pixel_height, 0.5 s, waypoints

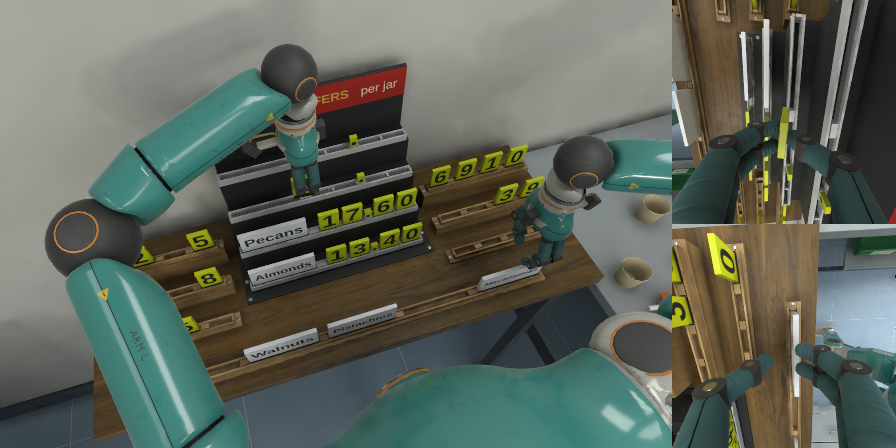R 321 692 401, 0 100 1, 30 1 -95, 24, tips 0 -21 145, 12 20 147, -12 20 147. L -79 580 483, -3 99 11, -28 -11 95, 3, tips 0 9 145, 12 -10 147, -12 -11 146. Base. Camera 803, -3 83 55, 100 4 0

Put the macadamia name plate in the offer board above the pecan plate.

R532257093500500500499t500499500i500500500m500500500 L321173214497500499497t500486494i500513494m500510495 B499500500
